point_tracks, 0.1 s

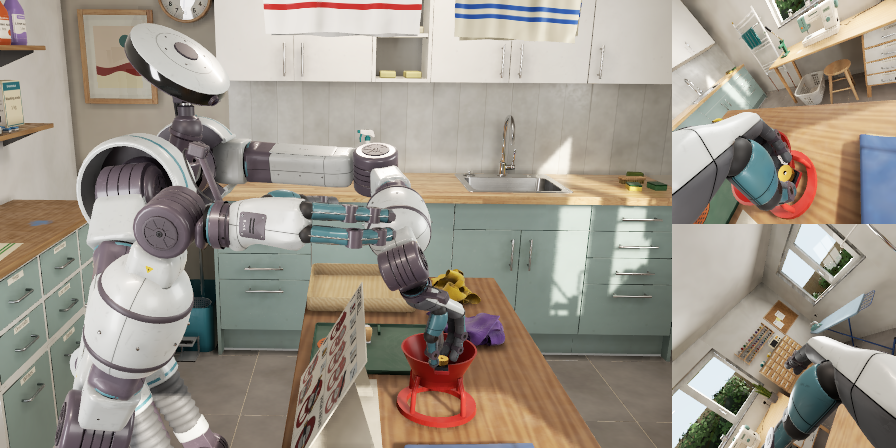R 24 -16 907, 87 -6 50, 50 20 -84, 119, tips 21 -14 152, 30 130 154, 6 130 155. L 227 280 1406, -1 97 26, -71 17 -68, 31, tips 21 -32 153, 34 -83 155, 9 -84 154. Base. Camera 1612, 1 -97 -26
0: (273.5, 216.9, 0.848)
1: (327.9, 203.0, 0.966)
2: (380.5, 221.6, 0.849)
3: (0.021, -0.014, 0.152)
4: (0.030, 0.130, 0.154)
5: (0.006, 0.130, 0.155)
10: (443.9, 301.3, 1.375)
11: (433.7, 357.4, 1.388)
12: (448.0, 350.1, 1.423)
13: (0.021, -0.032, 0.153)
14: (0.034, -0.083, 0.155)
15: (0.009, -0.084, 0.154)
base: (0.000, 0.000, 0.000)

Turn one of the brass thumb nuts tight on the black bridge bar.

0: (273.6, 217.5, 0.847)
1: (328.0, 203.5, 0.965)
2: (380.7, 222.3, 0.848)
10: (444.0, 301.6, 1.374)
11: (433.8, 357.2, 1.389)
12: (447.3, 350.5, 1.421)
13: (0.021, -0.035, 0.153)
14: (0.034, -0.080, 0.155)
15: (0.009, -0.082, 0.154)
